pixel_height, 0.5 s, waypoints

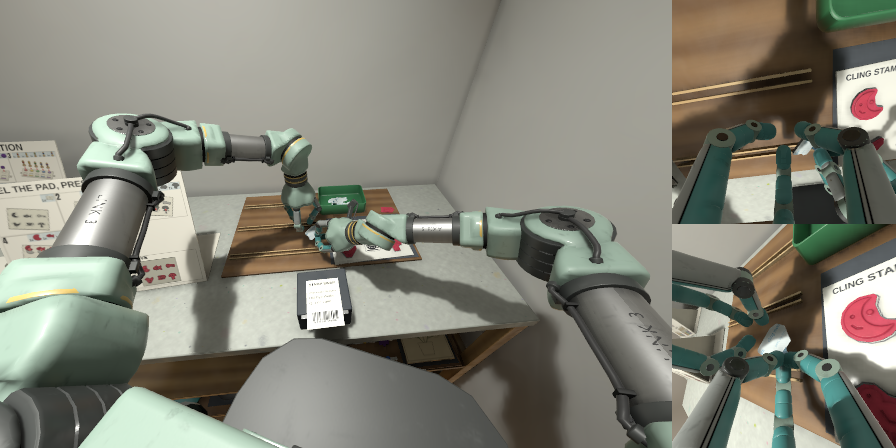R -49 481 470, -61 60 51, 51 79 -32, 0, tips 0 -7 145, 4 4 145, -6 3 145. L -104 464 511, 0 100 1, 89 0 45, 23, tips 0 22 144, 16 -9 143, -16 -10 142. Base. Camera 535, 0 67 74, 100 0 0

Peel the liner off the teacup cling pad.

R316236047500500500508t500513493i483489487m519490487 L301223070500500500521t500509503i510495504m489494504 B500500500
